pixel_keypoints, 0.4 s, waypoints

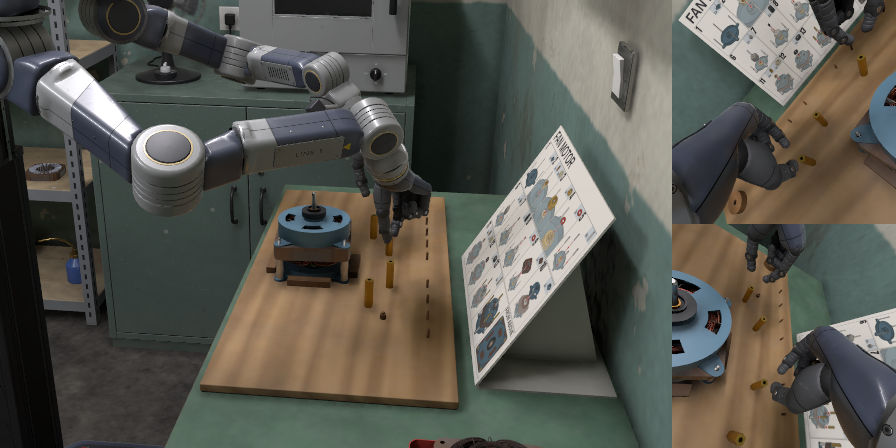R 93 14 1321, -2 92 39, 49 -33 81, 5, tips 16 31 123, 16 59 124, 6 43 73, -10 40 65, -22 39 59. L 73 -61 1509, -2 92 39, -91 -18 38, 9, tips 15 -29 124, 16 -63 125, 6 -44 75, -10 -40 66, -22 -39 60. Base. Camera 643, 2 -92 -39

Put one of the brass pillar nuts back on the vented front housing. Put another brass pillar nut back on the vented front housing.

R558422505551529503558519506t499496501i499507501m500500500r500500501l500499501 L540367503530456503546461502t500501500i500498500m500500499r501500500l501500500 B500500500
